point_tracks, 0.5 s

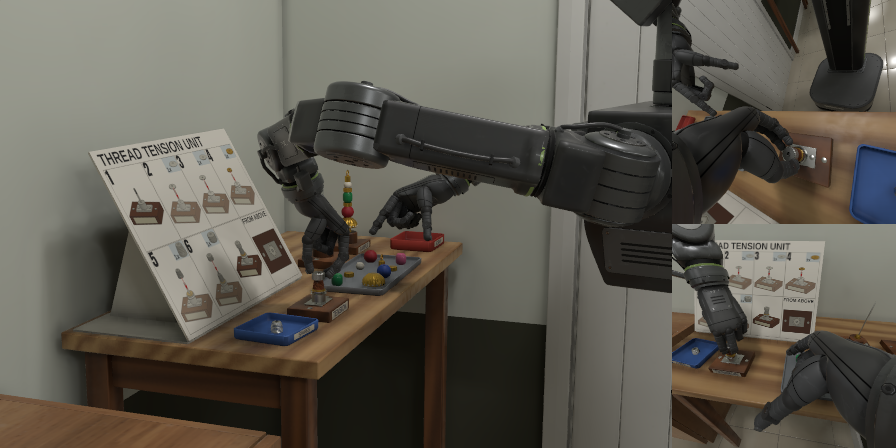R 105 14 1601, -32 86 -39, -86 -9 50, 61, tips 13 -11 103, 13 89 104, 5 37 63, -9 33 56, -18 33 50. L -26 69 1509, -23 97 6, -88 -18 -45, 20, tips 13 -24 104, 20 -55 105, 5 -57 105, -8 -34 54, -18 -33 49. Base. Camera 409, 0 -98 -18
0: (420.3, 169.8, 1.648)
1: (421.6, 233.8, 1.580)
2: (377.6, 229.1, 1.621)
3: (0.013, -0.011, 0.103)
4: (0.013, 0.089, 0.104)
5: (0.005, 0.037, 0.063)
6: (-0.009, 0.033, 0.056)
7: (-0.018, 0.033, 0.050)
10: (336.6, 192.2, 1.501)
11: (307.1, 265.7, 1.500)
12: (329.7, 269.9, 1.517)
13: (0.013, -0.024, 0.104)
14: (0.020, -0.055, 0.105)
15: (0.005, -0.057, 0.105)
16: (-0.008, -0.034, 0.054)
17: (-0.018, -0.033, 0.049)
base: (0.000, 0.000, 0.000)

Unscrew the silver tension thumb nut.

0: (420.6, 169.7, 1.648)
1: (421.9, 233.6, 1.581)
2: (378.0, 229.0, 1.622)
3: (0.013, -0.010, 0.103)
4: (0.014, 0.089, 0.104)
5: (0.005, 0.036, 0.063)
6: (-0.009, 0.034, 0.056)
10: (338.2, 197.1, 1.486)
11: (304.4, 266.7, 1.513)
12: (332.7, 275.1, 1.508)
13: (0.013, -0.020, 0.105)
14: (0.020, -0.059, 0.106)
15: (0.005, -0.059, 0.106)
16: (-0.008, -0.034, 0.056)
17: (-0.017, -0.033, 0.050)
